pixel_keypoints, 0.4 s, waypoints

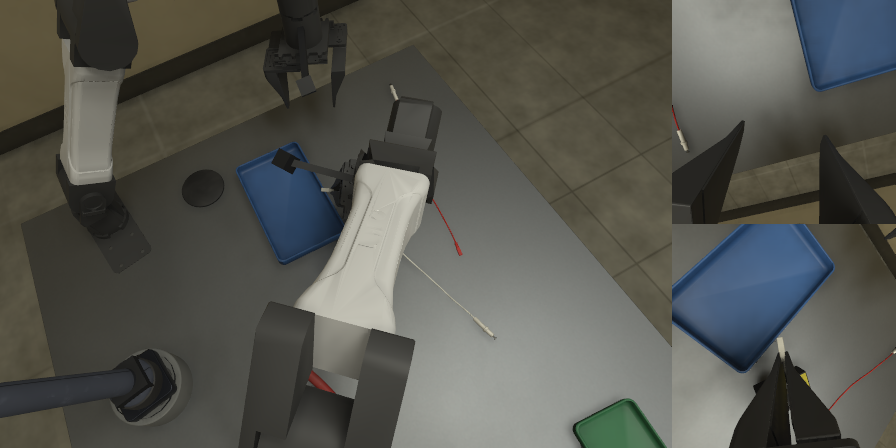R 0 -50 679, -18 -1 98, 11 -99 1, 4. L -43 -205 750, 10 48 87, -99 0 11, 75. Camera 1432, -7 -43 -90

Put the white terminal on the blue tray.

R484436561469465547472447550 L462225500446316500502314500
